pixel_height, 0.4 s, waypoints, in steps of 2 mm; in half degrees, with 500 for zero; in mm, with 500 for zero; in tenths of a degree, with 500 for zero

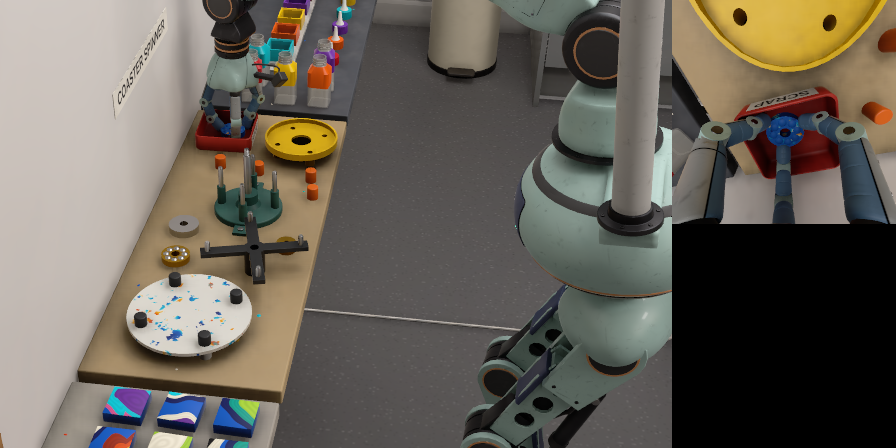R -164 1020 1753, -1 100 0, -77 -1 -64, 37, tips 0 -26 146, 23 14 146, -24 13 146. Base. Camera 1840, 1 57 82, 100 -2 0

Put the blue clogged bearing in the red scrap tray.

R233125411500500500513t500492500i506504500m494504500 B500500500
